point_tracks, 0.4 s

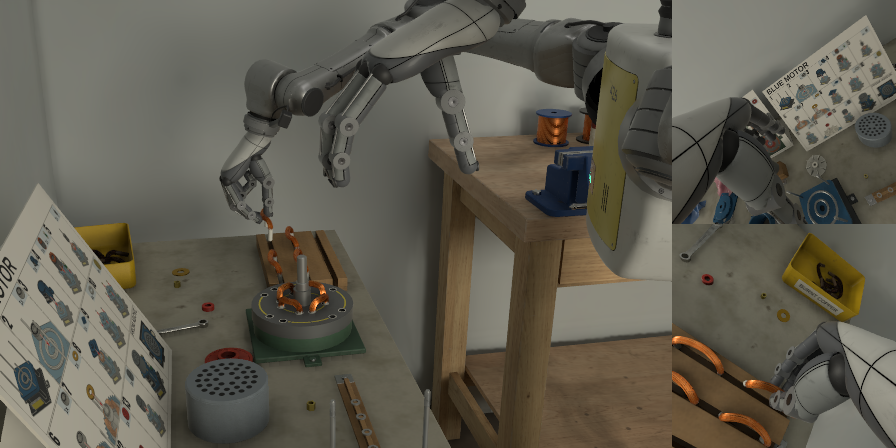R -137 -21 1415, 35 85 40, -92 40 -5, 3, tips 17 40 134, 26 60 135, 7 59 135, -11 46 61. L 59 -56 694, 0 94 35, 97 -8 22, 104, tips 9 10 133, 25 -112 135, 6 -113 135, -11 -113 131. Base. Camera 566, 0 -94 -35
0: (233.7, 153.1, 1.367)
1: (266.0, 208.8, 1.415)
2: (254.3, 213.8, 1.414)
3: (0.017, 0.040, 0.134)
4: (0.026, 0.060, 0.135)
5: (0.007, 0.059, 0.135)
6: (-0.011, 0.046, 0.061)
10: (405.1, 23.3, 0.652)
11: (465.2, 156.6, 0.708)
12: (333.5, 165.5, 0.680)
13: (0.009, 0.010, 0.133)
14: (0.025, -0.112, 0.135)
15: (0.006, -0.113, 0.135)
16: (-0.011, -0.113, 0.131)
base: (0.000, 0.000, 0.000)

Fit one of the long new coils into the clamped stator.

0: (235.2, 144.1, 1.348)
1: (266.2, 199.6, 1.403)
2: (256.3, 204.6, 1.400)
3: (0.018, 0.054, 0.130)
4: (0.024, 0.053, 0.133)
5: (0.006, 0.054, 0.133)
10: (405.4, 23.2, 0.652)
11: (465.5, 156.5, 0.708)
12: (333.8, 165.4, 0.680)
